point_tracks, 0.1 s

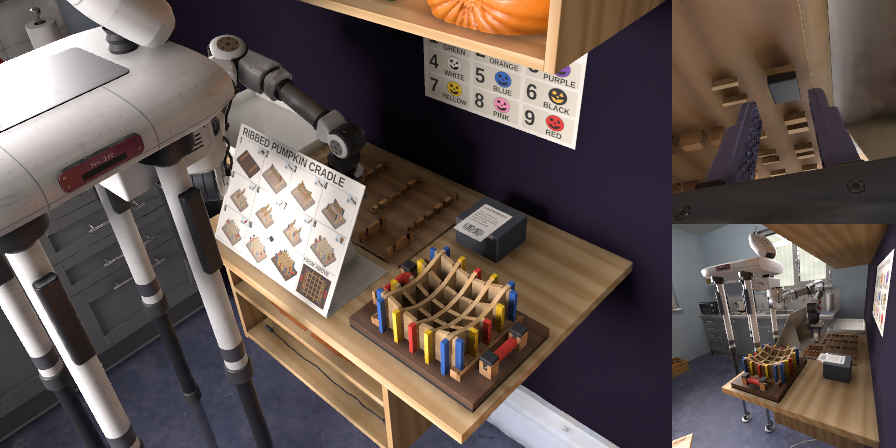R -4 -49 1631, -13 60 79, -73 49 -48, 36. Base. Camera 1034, -11 -78 -62
0: (339.9, 170.6, 1.536)
1: (341.7, 197.5, 1.644)
2: (325.1, 208.3, 1.617)
base: (0.000, 0.000, 0.000)

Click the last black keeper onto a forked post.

0: (339.3, 171.2, 1.537)
1: (341.2, 198.0, 1.646)
2: (324.6, 208.9, 1.619)
